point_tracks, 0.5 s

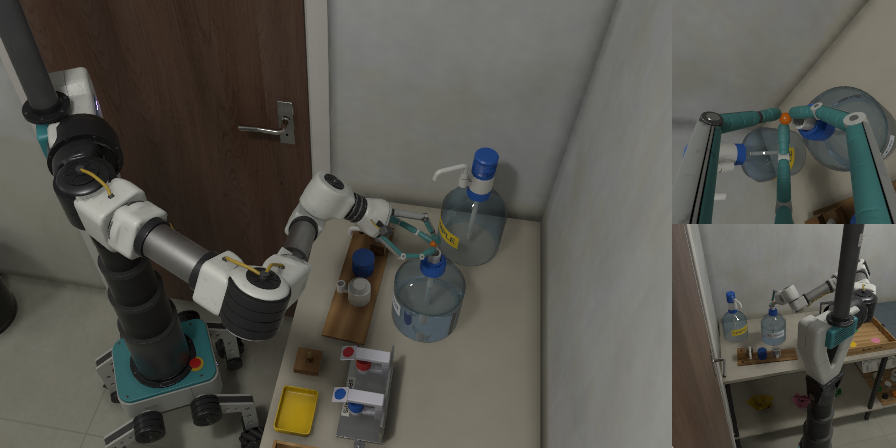R 215 42 1558, 82 35 45, -57 53 62, 12, tips 0 -11 199, 12 7 199, -11 6 199. Base. Camera 1531, -1 -64 -77
0: (389.6, 223.1, 1.504)
1: (436.7, 238.3, 1.548)
2: (427.3, 245.7, 1.568)
3: (0.000, -0.011, 0.199)
4: (0.012, 0.007, 0.199)
5: (-0.011, 0.006, 0.199)
base: (0.000, 0.000, 0.000)

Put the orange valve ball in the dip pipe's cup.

0: (391.8, 229.3, 1.520)
1: (436.6, 245.4, 1.569)
2: (430.7, 249.9, 1.581)
3: (0.000, -0.005, 0.197)
4: (0.004, 0.003, 0.196)
5: (-0.003, 0.002, 0.196)
